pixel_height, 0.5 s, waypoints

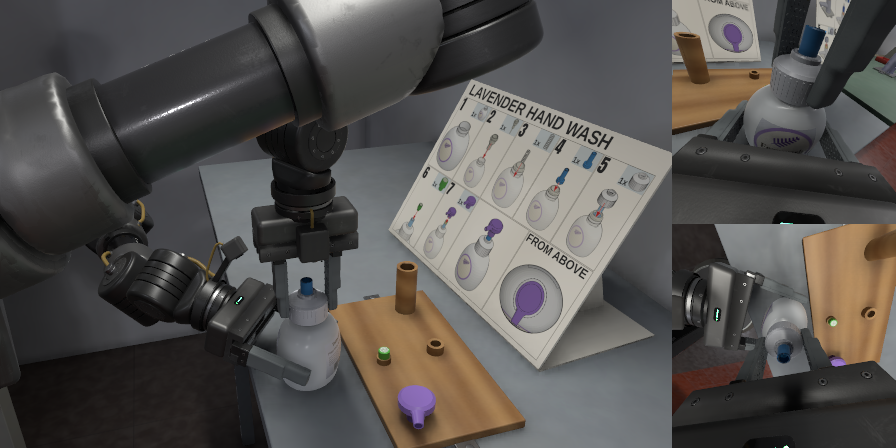R -37 395 601, 0 100 0, 96 0 29, 47. L -31 462 599, 92 26 -30, -31 0 -95, 91. Base. Camera 500, 0 44 90, 100 1 0

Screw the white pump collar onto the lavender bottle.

R306301104500576500496 L314348037500500500490 B500500500
